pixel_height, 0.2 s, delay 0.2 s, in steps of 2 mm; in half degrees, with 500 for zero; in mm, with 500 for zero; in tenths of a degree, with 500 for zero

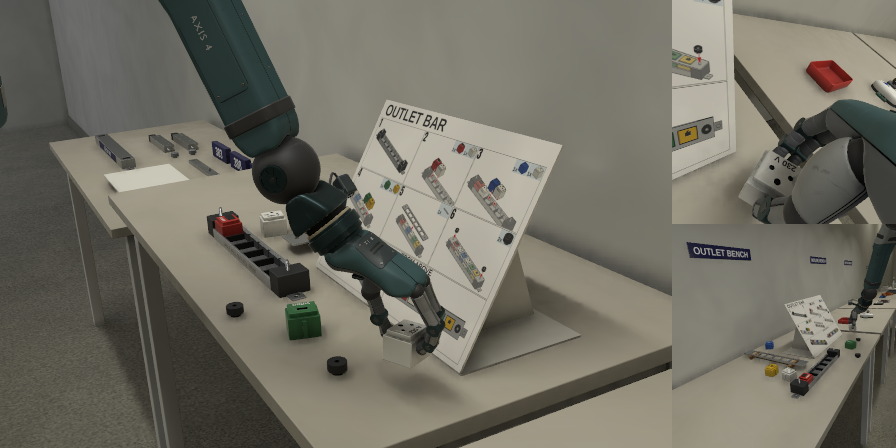R 55 422 823, 12 98 19, 80 2 -60, 37, tips 16 21 124, 24 74 125, 6 74 125. Base. Camera 1343, -2 32 95, 100 6 0

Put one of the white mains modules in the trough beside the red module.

R370295469482445528485t504539484i498478494m500479492
